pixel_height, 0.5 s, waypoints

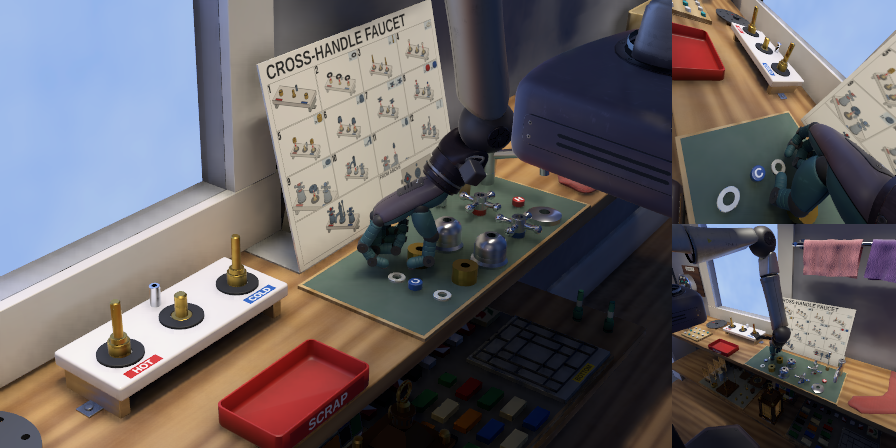R 96 715 1220, 0 99 -15, -100 0 2, 13, tips 18 27 107, 18 67 108, 7 43 75, -10 40 66, -22 39 59. Base. Camera 734, 1 47 88, 100 -1 0

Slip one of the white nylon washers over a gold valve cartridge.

R395281000500500500501t500500500i500500500m500500499r500500500l501500500 B500500500
